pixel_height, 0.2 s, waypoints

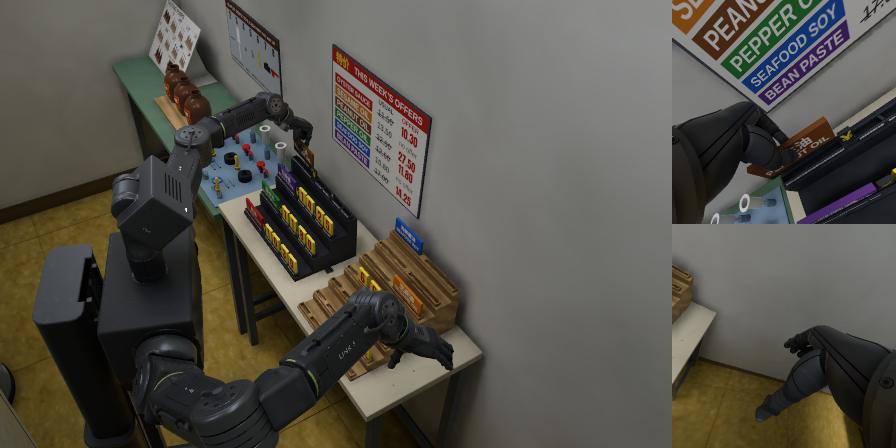R 157 938 663, 0 100 0, 98 0 19, 81, tips 13 -10 103, 18 89 104, 3 90 105, -11 90 102, -24 88 86. L -95 1097 1581, 6 100 -5, -85 2 -53, 0, tips 13 -28 105, 14 -45 106, 5 -37 58, -9 -35 52, -18 -34 47. Base. Camera 1344, 0 67 74, 100 0 0

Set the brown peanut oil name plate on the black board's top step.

R417359406500500500500 L304150229500500500499t501494498i500502499m500500500r500501501l500500500 B500500500
